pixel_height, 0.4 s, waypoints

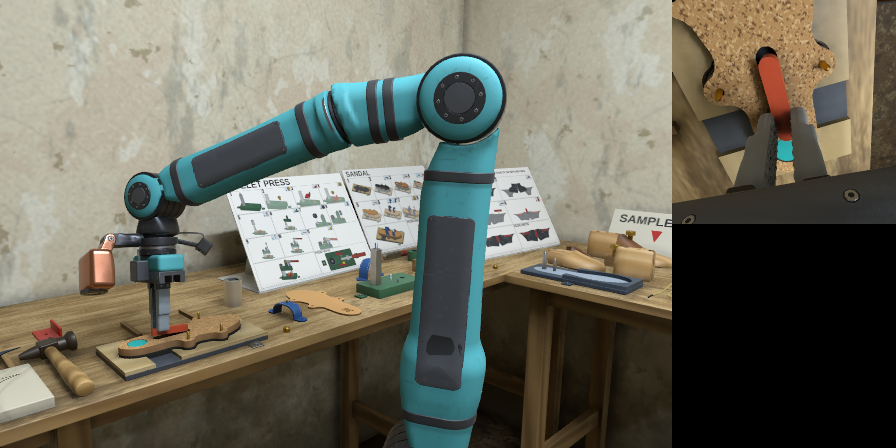R -310 331 911, 4 98 -19, 67 -17 -72, 13. Camera 386, 0 17 99, 100 0 0

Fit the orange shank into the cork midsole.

R162324050510501506487
